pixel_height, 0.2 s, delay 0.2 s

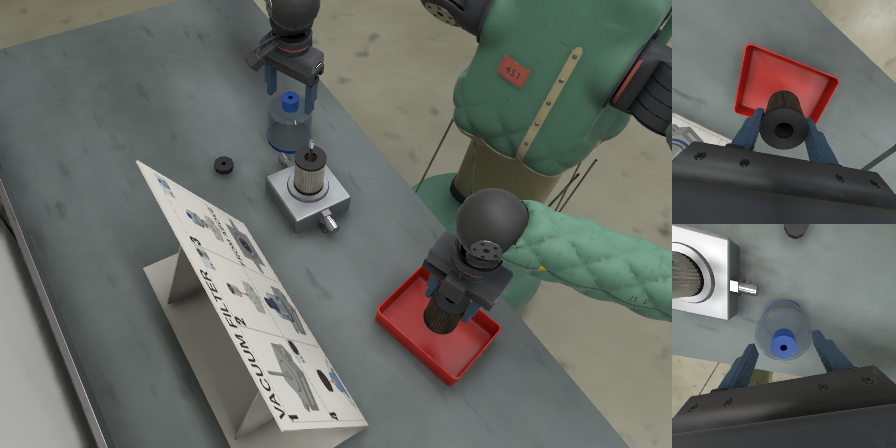R -19 784 828, 0 100 0, -85 0 53, 76. L 242 776 401, 0 100 0, 80 0 -60, 54. Camera 897, 7 82 56, 100 -9 0

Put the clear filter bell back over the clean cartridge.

R289099106 L449300121500500500491
